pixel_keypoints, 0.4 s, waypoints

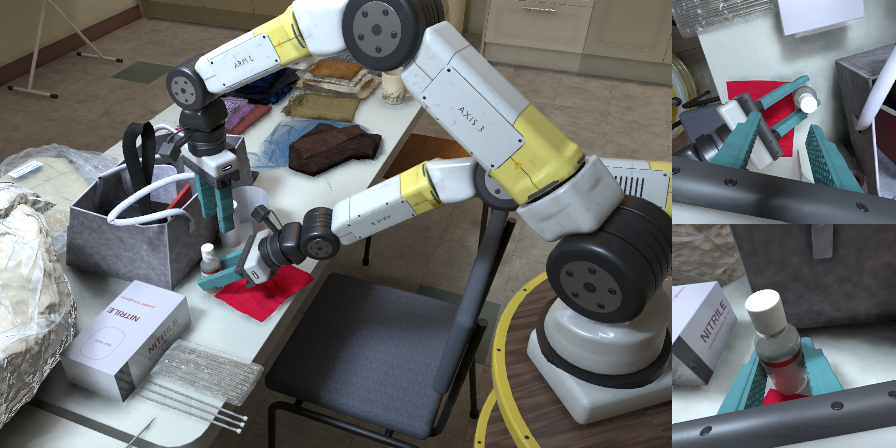R -252 103 1211, -86 33 39, 14 -58 80, 36. L -215 -12 1108, 1 81 59, -66 -44 61, 50. Camera 829, -1 -81 -59

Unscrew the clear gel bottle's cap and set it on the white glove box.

R423546496373579508376569484 L375406502
